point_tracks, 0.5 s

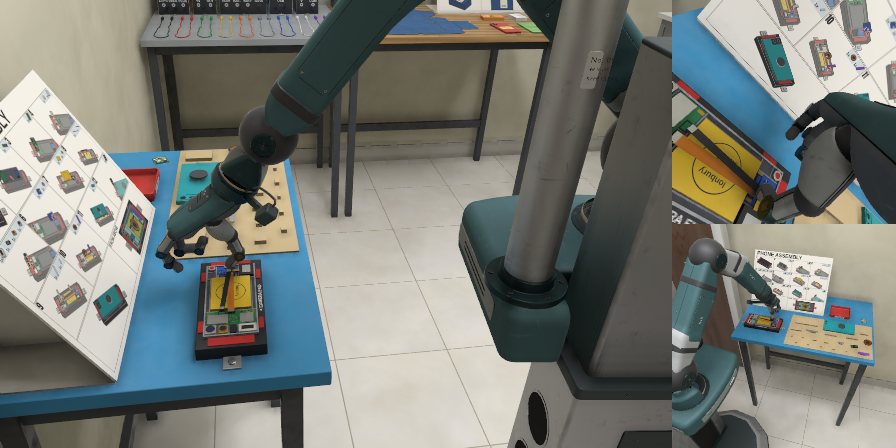R -193 64 843, 2 77 64, -100 7 -6, 40, tips 15 9 116, 15 85 116, 6 44 74. Base. Camera 542, 3 -85 -53
0: (189.0, 201.3, 0.767)
1: (224.1, 264.7, 0.845)
2: (183.1, 267.7, 0.842)
3: (0.015, 0.009, 0.116)
4: (0.015, 0.085, 0.116)
5: (0.006, 0.044, 0.074)
base: (0.000, 0.000, 0.000)

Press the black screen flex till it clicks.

0: (184.6, 197.4, 0.763)
1: (220.3, 261.4, 0.841)
2: (178.9, 264.4, 0.838)
4: (0.015, 0.085, 0.117)
5: (0.007, 0.044, 0.074)
